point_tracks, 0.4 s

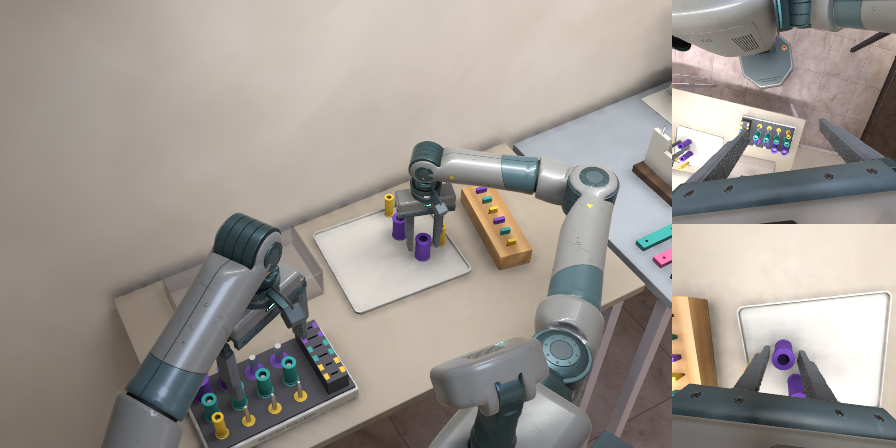R 204 43 1983, 4 67 74, -99 15 -8, 51. L -101 203 1262, 4 67 74, -65 58 -49, 128. Base. Camera 1550, -4 -68 -74
0: (423.8, 206.2, 1.895)
1: (436.6, 239.2, 1.986)
2: (407.1, 243.6, 1.981)
10: (258.9, 310.6, 1.174)
11: (232.2, 392.3, 1.226)
12: (300.7, 327.1, 1.299)
base: (0.000, 0.000, 0.000)

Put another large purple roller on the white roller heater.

0: (424.0, 205.3, 1.893)
1: (426.3, 240.0, 1.982)
2: (417.9, 241.3, 1.980)
